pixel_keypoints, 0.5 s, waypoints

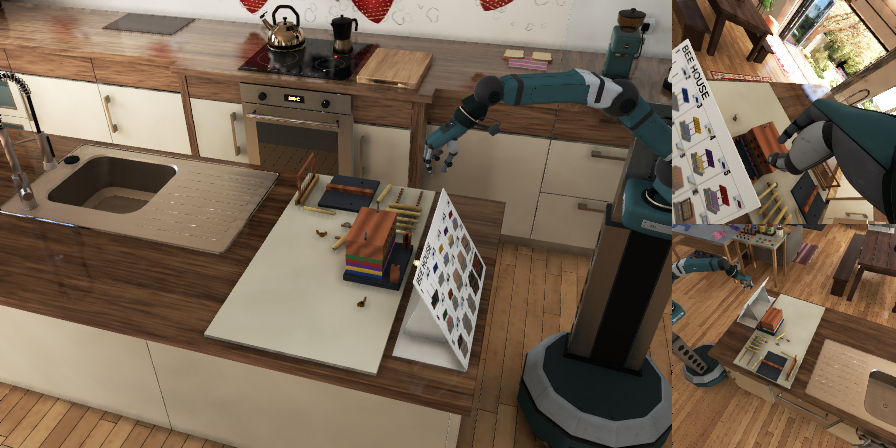R 269 -147 1629, -2 79 61, -98 10 -15, 10, tips 15 29 124, 15 64 126, 7 44 74. Base. Camera 1227, -2 -81 -59

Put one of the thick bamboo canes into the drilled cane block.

R606356499604415499597417499t500501500i500500500m500500500 B415507406
